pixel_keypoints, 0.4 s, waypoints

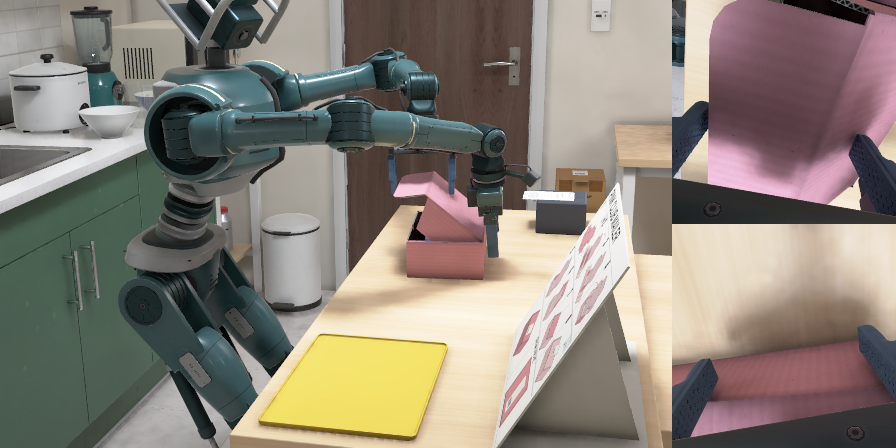R 317 29 1889, 13 91 39, -16 41 -90, 110. L 179 -73 1942, 2 99 10, 98 0 -19, 108. Base. Camera 609, -2 -96 -27

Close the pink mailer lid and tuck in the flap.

R651438500 L599360497619450500569443496 B500500500
